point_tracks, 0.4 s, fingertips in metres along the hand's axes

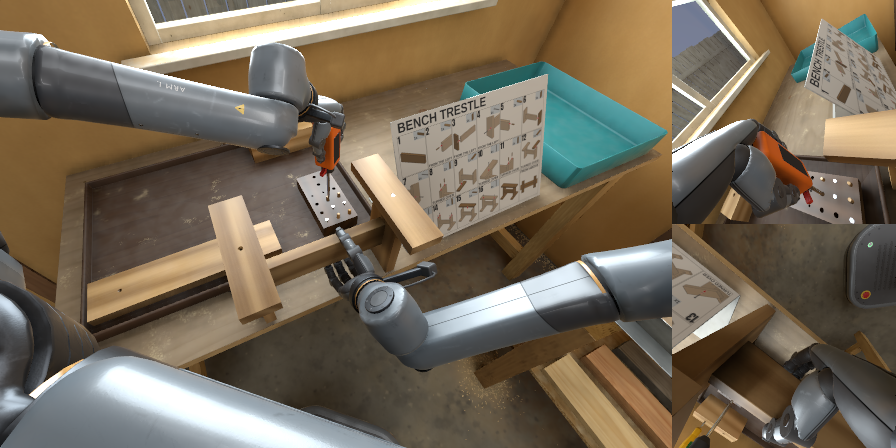R 11 46 612, -42 -71 56, 1 61 79, 63, tips 16 7 124, 27 86 125, 6 87 125, -16 87 121. L -19 -153 619, 0 58 81, -42 74 -52, 35, tips 16 -21 123, 26 -73 125, 6 -73 125, -14 -67 121. Base. Camera 1465, 0 -60 -80
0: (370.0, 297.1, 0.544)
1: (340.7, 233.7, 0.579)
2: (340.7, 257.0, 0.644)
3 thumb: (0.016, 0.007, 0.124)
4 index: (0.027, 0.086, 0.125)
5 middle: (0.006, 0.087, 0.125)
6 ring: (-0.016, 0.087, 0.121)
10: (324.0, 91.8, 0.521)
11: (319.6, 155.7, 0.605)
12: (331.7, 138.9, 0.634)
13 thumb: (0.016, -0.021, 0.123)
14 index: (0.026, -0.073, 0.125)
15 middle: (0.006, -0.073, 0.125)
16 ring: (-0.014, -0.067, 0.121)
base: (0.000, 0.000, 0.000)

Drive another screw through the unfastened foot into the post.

0: (370.1, 298.6, 0.546)
1: (340.8, 237.7, 0.587)
2: (340.9, 256.9, 0.641)
3 thumb: (0.021, 0.056, 0.111)
4 index: (0.028, 0.060, 0.122)
5 middle: (0.003, 0.071, 0.122)
6 ring: (-0.020, 0.081, 0.121)
10: (329.8, 97.6, 0.519)
11: (325.8, 158.7, 0.606)
12: (335.4, 146.5, 0.627)
13 thumb: (0.022, -0.062, 0.107)
14 index: (0.024, -0.047, 0.116)
15 middle: (0.006, -0.054, 0.118)
16 ring: (-0.015, -0.067, 0.121)
